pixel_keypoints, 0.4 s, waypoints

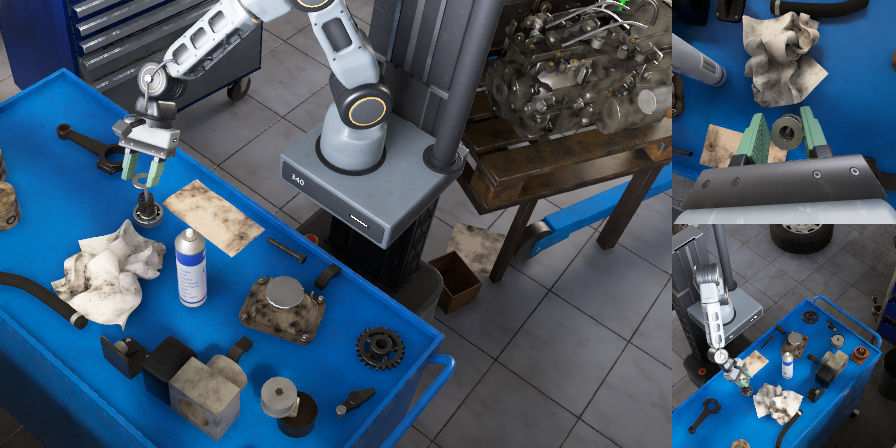R -375 -92 1545, -27 94 20, -95 -29 9, 40. Camera 1308, 11 -63 -77

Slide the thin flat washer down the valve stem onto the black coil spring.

R321361521319453521296443521
